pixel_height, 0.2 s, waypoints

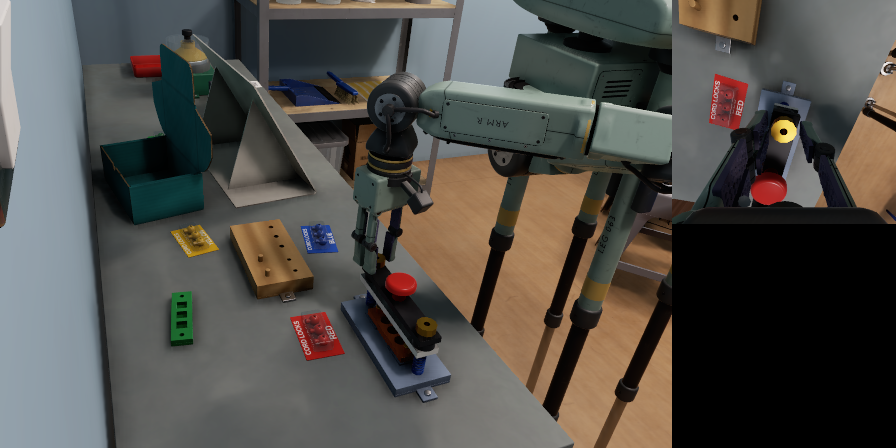R 100 493 742, 0 100 -1, 81 1 58, 36. Base. Camera 611, 4 51 86, 100 -7 0

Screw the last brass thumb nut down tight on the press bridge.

R376252118500478500500 B500500500
